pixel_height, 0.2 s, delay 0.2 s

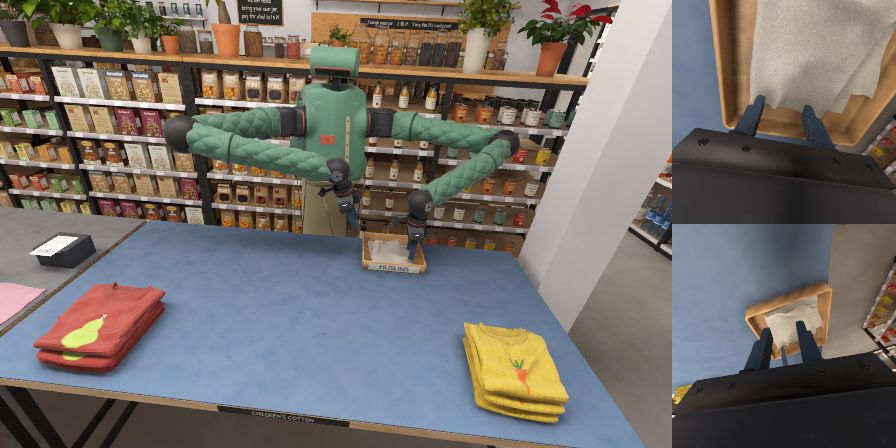R 94 551 1017, 35 93 9, 10 -14 99, 34. L 316 666 1000, 0 100 0, 11 0 99, 52. Base. Camera 711, 2 49 87, 100 -5 0

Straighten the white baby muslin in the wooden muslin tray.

R353219160500500500500 L408256021500500500500 B500500500
